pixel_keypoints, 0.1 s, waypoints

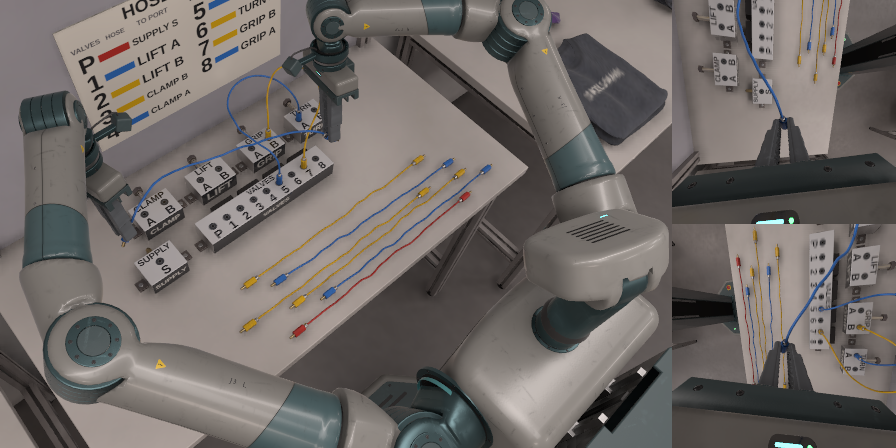R -9 -188 1194, 1 65 76, -51 -65 56, 13. L -370 10 1019, 9 60 80, 80 43 -42, 13. Base. Camera 2038, 9 -50 -86

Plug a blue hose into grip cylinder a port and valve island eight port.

R512243522499326512495317506 L298378555338428565330423559 B501499500
